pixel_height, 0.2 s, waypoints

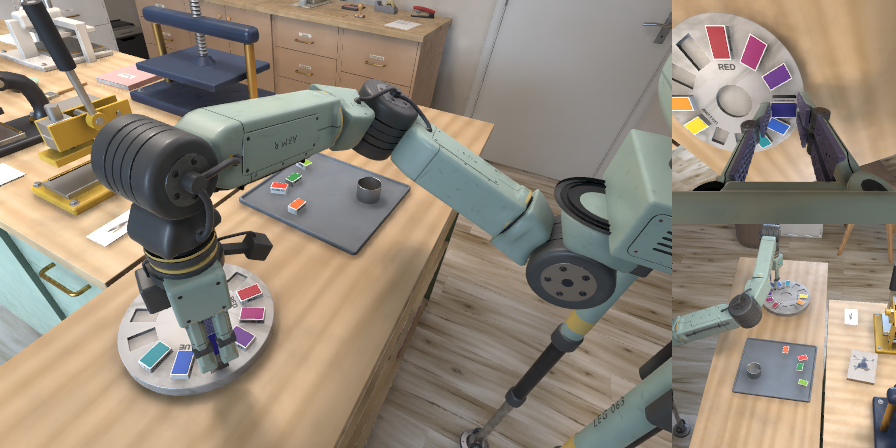R -130 404 250, 1 100 0, 52 0 -85, 33. Base. Camera 466, 4 64 76, 100 -5 0

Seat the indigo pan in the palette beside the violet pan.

R209340060499500500497 B500500500
